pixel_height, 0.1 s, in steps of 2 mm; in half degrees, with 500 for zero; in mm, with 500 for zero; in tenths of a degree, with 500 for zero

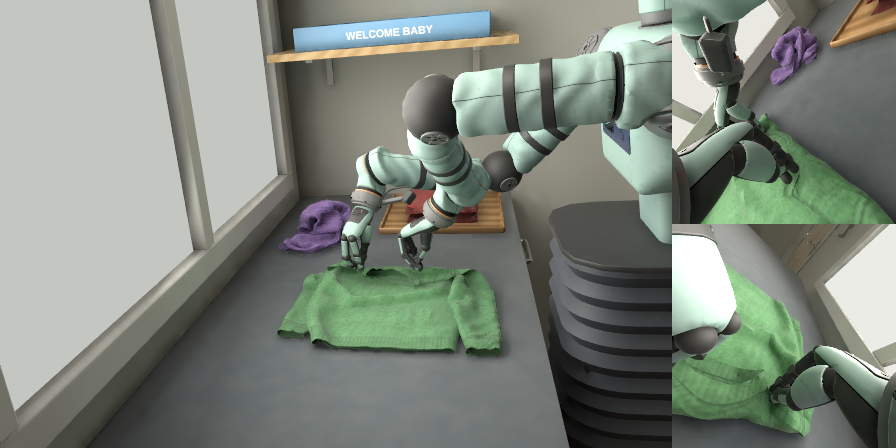R 5 474 1123, 0 100 -1, -66 -1 -75, 0, tips 13 34 105, 18 39 104, 3 41 106. L 120 475 1097, 0 100 0, 90 0 -44, 0, tips 11 -46 100, 17 -36 103, 4 -31 101. Base. Camera 1290, -3 32 95, 100 9 0

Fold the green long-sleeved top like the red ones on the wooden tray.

R359259412500500500500t507540473i495474482m501486491 L416259412500500500501t502510504i500494502m499490504 B500500500
